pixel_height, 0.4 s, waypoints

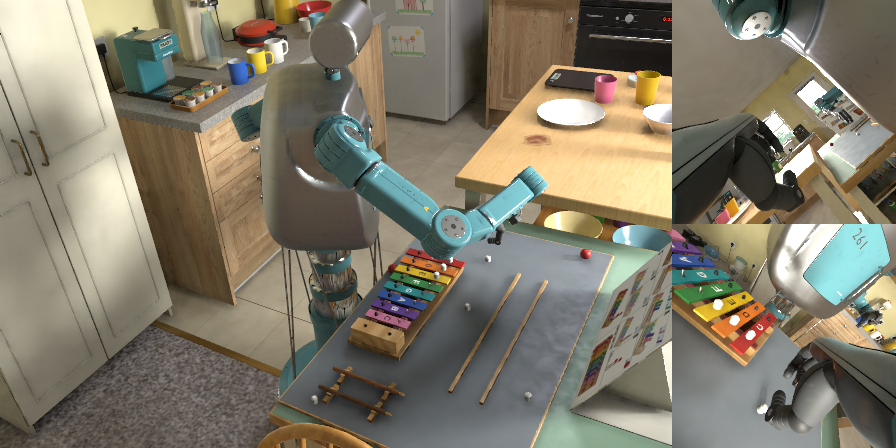R 294 1021 1432, 0 100 1, -83 -1 56, 13, tips 18 27 106, 17 67 108, 6 43 74. L 17 917 1909, 61 64 -46, -51 76 39, 19, tips 16 -23 106, 17 -71 108, 7 -44 74. Base. Camera 1098, -5 54 84, 100 9 0

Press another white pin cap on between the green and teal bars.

R487243062498498500499t500500500i500501500m500500500 L368136182500500500501t500500500i500500500m500500500 B500500500
